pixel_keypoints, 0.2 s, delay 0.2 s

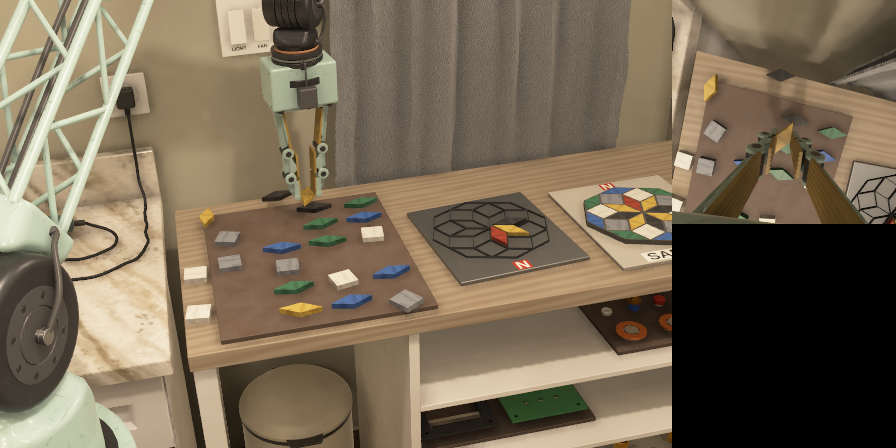R -56 -74 1632, 4 88 48, 95 -18 25, 25. Camera 792, -6 -88 -48

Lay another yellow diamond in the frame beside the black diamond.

R522349491514442493535438489
